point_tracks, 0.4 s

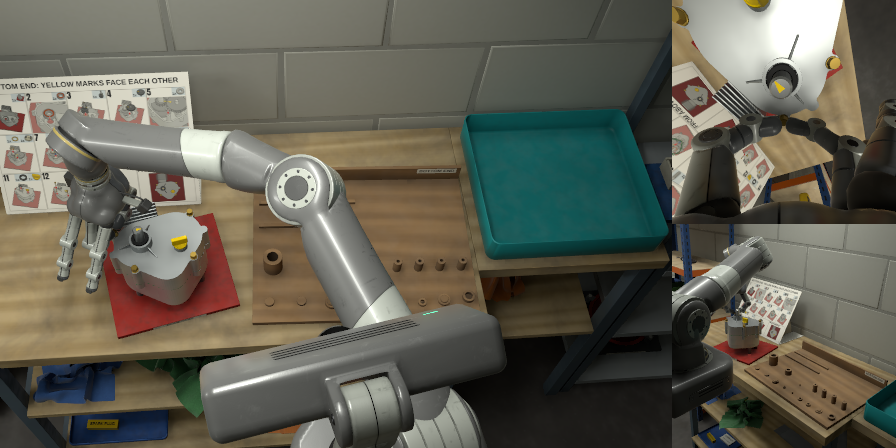R -426 15 1485, -4 54 84, -39 77 -51, 4, tips 0 -15 158, 30 122 159, 0 12 160, -30 122 159. Base. Camera 1441, 4 -54 -84
0: (99.8, 195.1, 1.384)
1: (116.3, 226.2, 1.491)
2: (109.6, 235.8, 1.478)
3: (0.000, -0.015, 0.158)
4: (0.030, 0.122, 0.159)
5: (0.000, 0.012, 0.160)
6: (-0.030, 0.122, 0.159)
base: (0.000, 0.000, 0.000)

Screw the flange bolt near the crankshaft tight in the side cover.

0: (99.8, 194.8, 1.385)
1: (118.3, 228.9, 1.488)
2: (108.0, 232.3, 1.483)
3: (0.000, -0.011, 0.156)
4: (0.030, 0.108, 0.169)
5: (0.000, 0.005, 0.156)
6: (-0.030, 0.109, 0.168)
